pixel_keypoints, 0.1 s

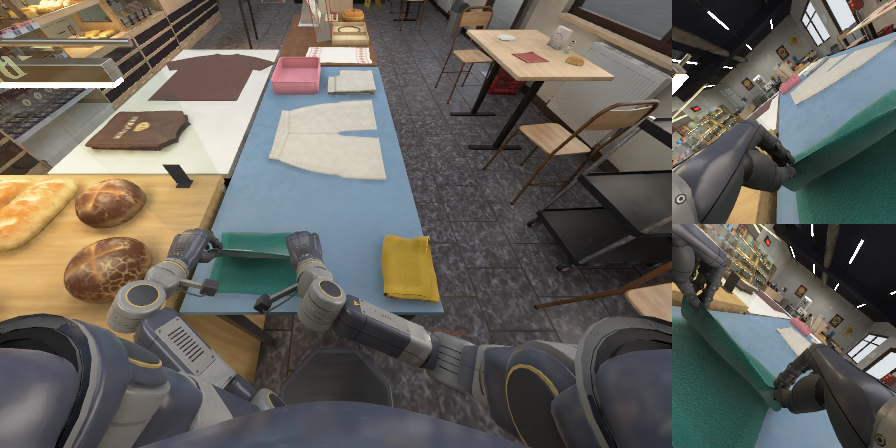R -102 74 602, -14 19 97, -30 -95 14, 0, tips 14 38 125, 22 53 126, 7 52 126, -13 47 121, -27 49 110. L -323 64 606, 1 17 99, -1 99 -17, 1, tips 16 -35 125, 22 -50 126, 5 -52 126, -13 -47 122, -27 -49 110. Base. Head 0 54. Camera 614, 0 -58 -81

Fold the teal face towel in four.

R461556508462561507460550506t505539480i497477489m498488493r500500500l500500500 L352551506380553507381546504t504460479i496521490m500513493r500500500l500499500 B500500500
